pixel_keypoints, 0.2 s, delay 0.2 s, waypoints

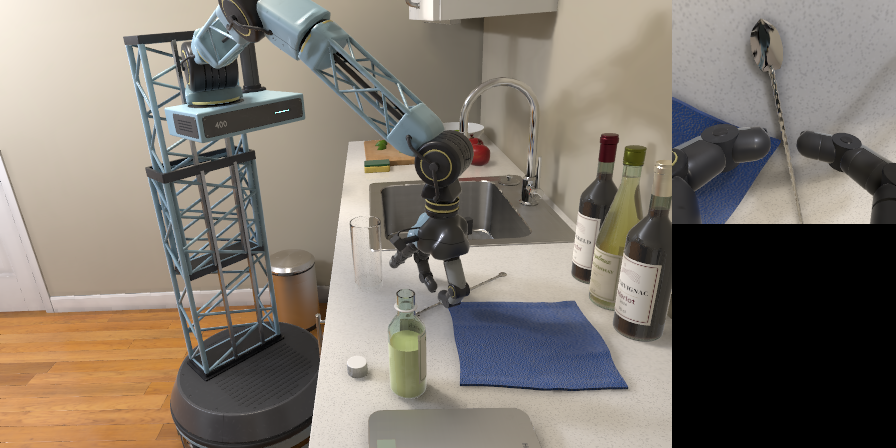R 198 137 966, 5 90 43, -36 -39 85, 20, tips 0 -23 158, 30 125 156, 0 20 160, -30 124 157. Camera 536, -8 -92 -38

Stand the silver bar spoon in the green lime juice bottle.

R600529504602617507594604502t500501500i500499501m500497499r500500500
